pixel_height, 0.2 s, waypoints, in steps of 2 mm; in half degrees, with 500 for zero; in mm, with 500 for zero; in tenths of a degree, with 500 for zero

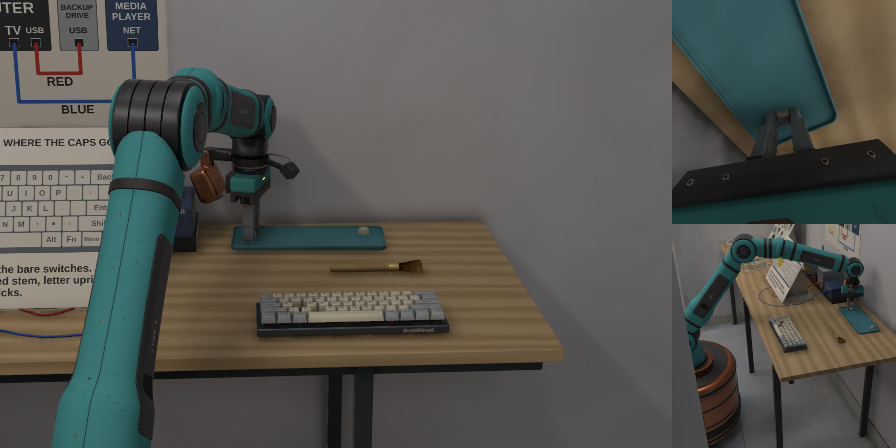R -152 710 2011, 0 100 0, -21 0 -98, 17. Base. Camera 1486, 0 33 95, 100 -1 0

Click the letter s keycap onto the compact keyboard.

R250231388500500500499 B500500500
